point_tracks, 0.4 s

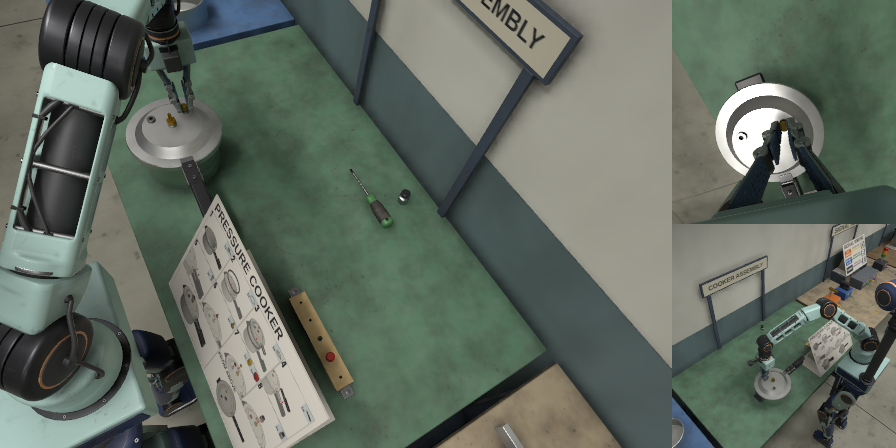R -358 -286 972, -11 49 86, 91 -29 28, 12. Base. Camera 1767, 10 -49 -86
0: (170.0, 58.3, 0.868)
1: (175.0, 102.5, 0.968)
2: (189.0, 99.6, 0.977)
base: (0.000, 0.000, 0.000)

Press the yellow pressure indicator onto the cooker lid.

0: (172.4, 64.9, 0.883)
1: (179.7, 107.5, 0.984)
2: (188.2, 105.7, 0.989)
